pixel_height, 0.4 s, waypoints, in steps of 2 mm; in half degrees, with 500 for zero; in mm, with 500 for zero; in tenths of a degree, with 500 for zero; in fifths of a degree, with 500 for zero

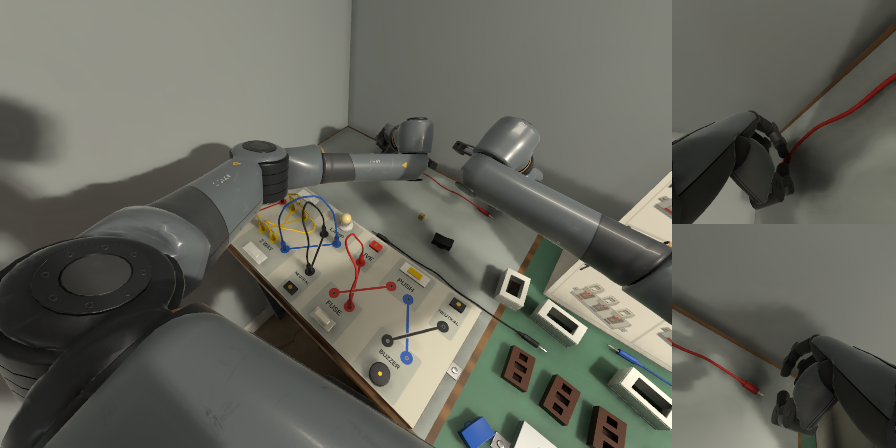R 391 449 404, 13 98 -15, 86 -4 51, 9, tips 17 29 107, 26 65 109, 6 44 75, -13 40 67. L 130 492 641, -46 86 25, -28 13 -95, 0, tips 17 -34 107, 25 -55 109, 6 -44 68, -13 -40 60. Base. Head 28 52. Camera 1330, 0 79 61, 100 1 0

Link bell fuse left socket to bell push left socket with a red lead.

R502202440500500500501t500500500i500500500m500500500r500500500 L380153430479497472501t501495498i499506497m500500496r500499496 B500500500
